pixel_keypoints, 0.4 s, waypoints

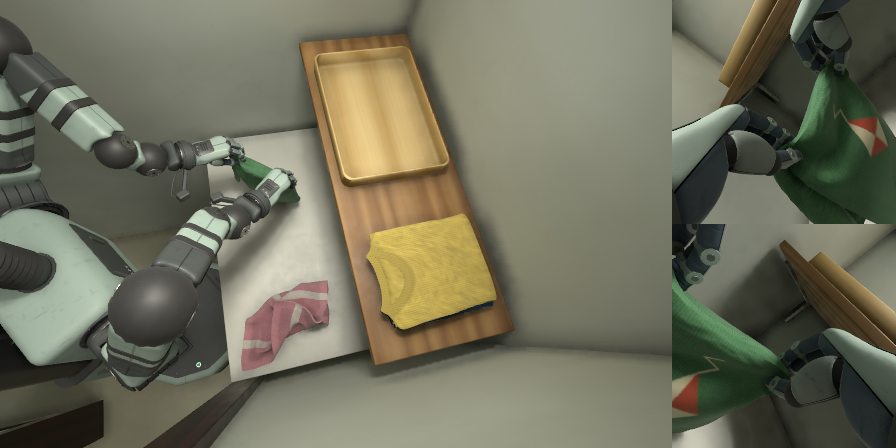R -132 -103 808, 19 -8 98, 56 -81 -17, 4, tips 13 33 103, 18 51 105, 4 47 106, -11 43 102. L -250 -160 816, 33 8 94, -83 51 25, 2, tips 14 -36 104, 17 -52 106, 4 -50 105, -10 -46 102. Base. Camera 965, 10 -32 -94

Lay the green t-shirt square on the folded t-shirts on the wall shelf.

R427428474444437477448429478t502517493i499490497m500491496r500500500 L365376475398401477402397479t501479490i500514495m500507497r501503499 B500500500
